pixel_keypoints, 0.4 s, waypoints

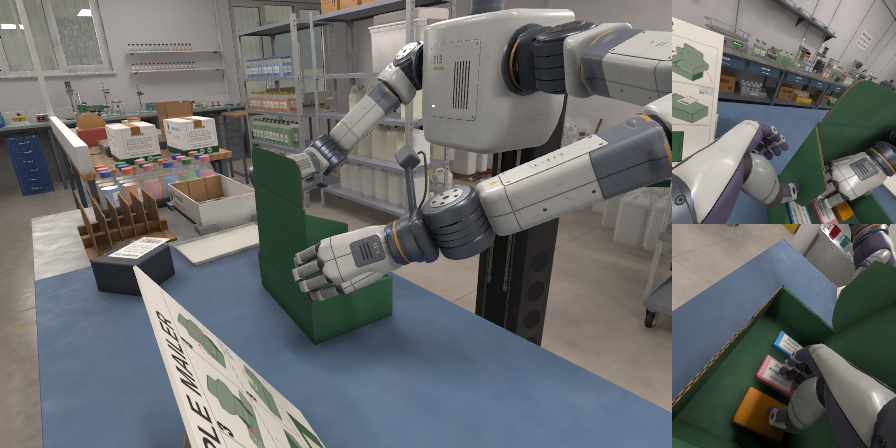R -64 112 837, 0 90 43, 49 38 -79, 48, tips 15 14 124, 21 77 125, 4 78 125, -12 80 122, -28 82 109. L -21 57 635, -39 26 88, 87 -21 44, 46, tips 13 -17 124, 21 -79 125, 4 -78 125, -13 -79 122, -28 -81 109. Base. Camera 428, -5 -94 -35

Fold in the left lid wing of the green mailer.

R466508504460572508475600503t500500500i500505501m500503501l500500500 L497500542483524529455535542t503485498i500508499m500504499r500506500l500506500 B500500500
